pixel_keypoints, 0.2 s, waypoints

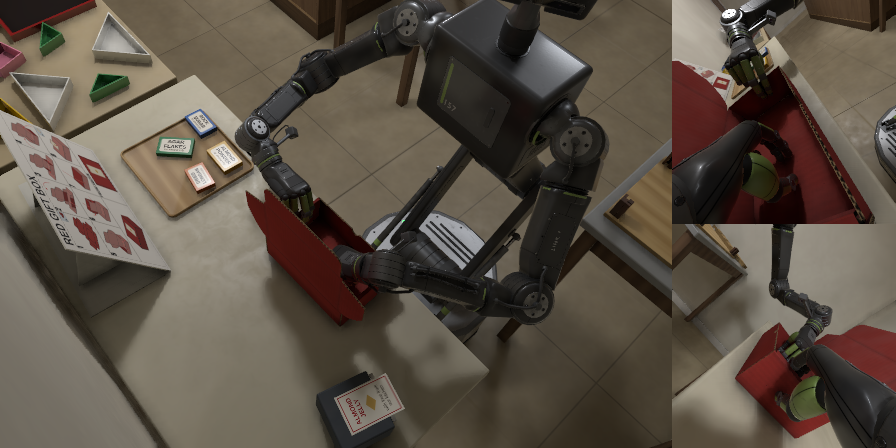R -83 -14 1320, 12 88 47, 71 25 -65, 5, tips 14 38 123, 21 58 124, 4 57 125, -10 43 56, -22 42 51. L 19 118 1281, -6 52 85, 74 59 -32, 24, tips 16 -26 124, 23 -65 125, 6 -66 125, -10 -40 63, -21 -39 57. Base. Camera 1171, 5 -52 -85

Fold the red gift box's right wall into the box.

R458422499462491500467494503t503522491i501489496m502489493r500500500l500500499 L512542509513587510502572508t499497499i500499501m500500500r500499498l500499499 B500500500
